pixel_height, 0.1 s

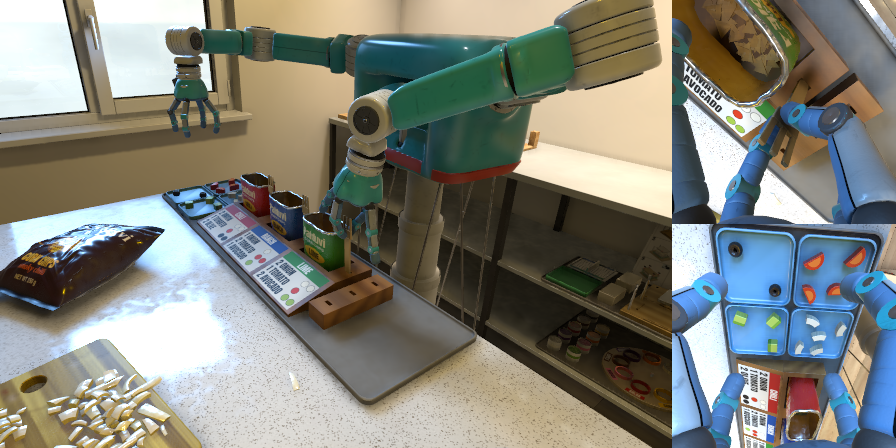R -369 255 1136, 0 100 0, 100 0 -8, 95, tips 0 -54 123, 54 0 123, 0 54 123, -54 0 123. L 24 328 672, -18 97 16, 81 5 59, 0, tips 0 6 122, 76 0 121, 0 -6 123, -81 0 120. Base. Camera 449, 1 42 91, 100 -2 0

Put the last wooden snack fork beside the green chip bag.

R195127194500500500501t500500500i500500500m500500500r500500500 L346232118t500496498i500500500m500506497r499500499 B500500500
